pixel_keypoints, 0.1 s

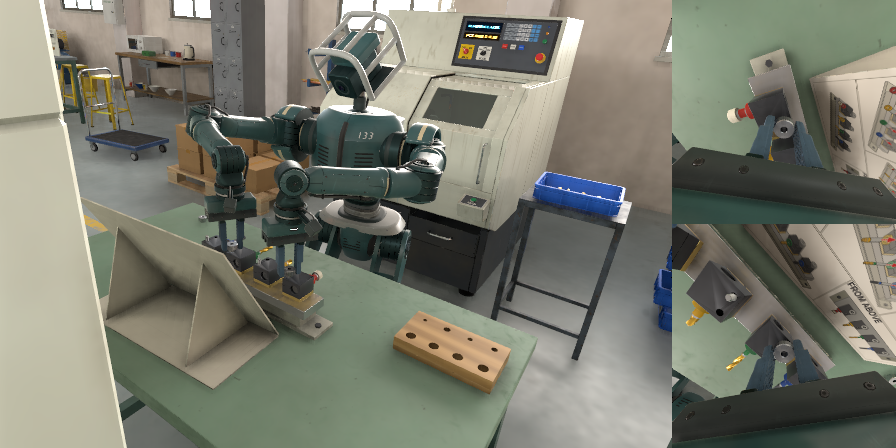R -249 48 1087, -6 92 40, -90 12 -41, 26. L -103 98 995, -6 91 41, -91 12 -40, 27. Base. Camera 631, 6 -91 -41

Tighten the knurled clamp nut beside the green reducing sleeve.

R394459502400529493392528511 L454491500448565510458566490 B500500500
